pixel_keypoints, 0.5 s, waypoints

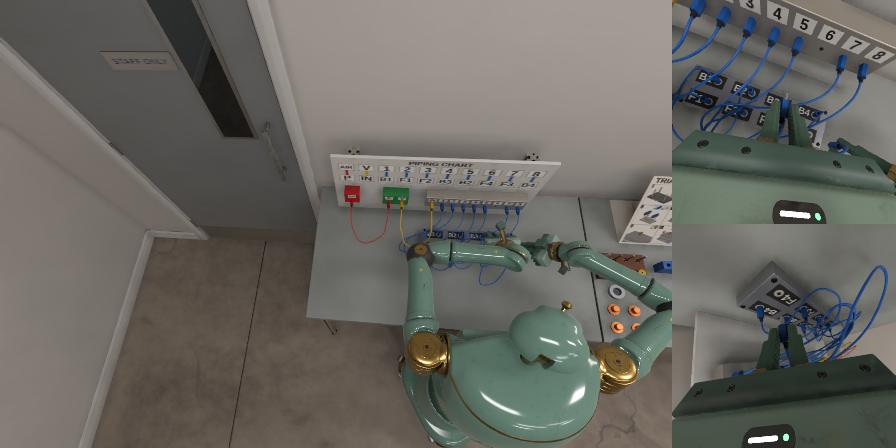R 689 87 1438, -50 -6 87, -59 76 -29, 13. L 568 42 1413, 3 -31 95, 100 -7 -5, 13. Base. Camera 1520, -8 -40 -91

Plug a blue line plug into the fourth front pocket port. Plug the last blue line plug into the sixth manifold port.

R703541537675531532672537535 L668505526662489523656489523 B500500500
